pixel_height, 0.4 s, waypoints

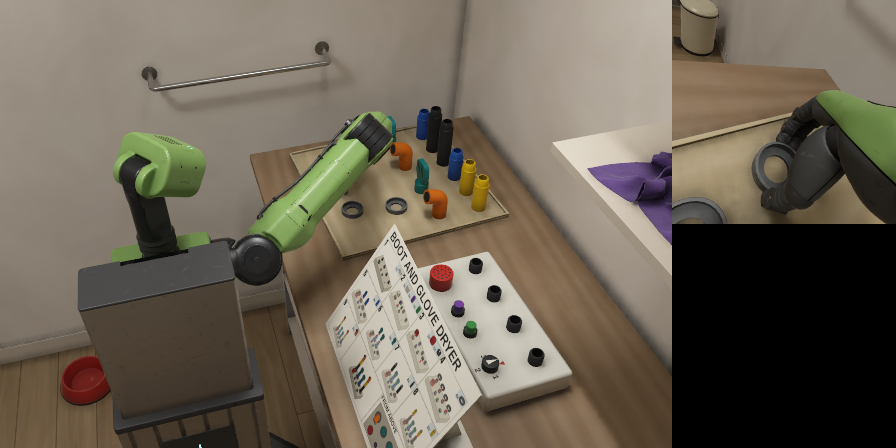R -29 1160 1451, -1 100 -9, -86 4 51, 54, tips 15 9 125, 24 78 126, 7 79 126, -10 40 66. Base. Camera 1187, -1 67 75, 100 2 0

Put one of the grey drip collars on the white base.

R329173067500494504483t501517498i499494499m500494498r500500497 B500500500
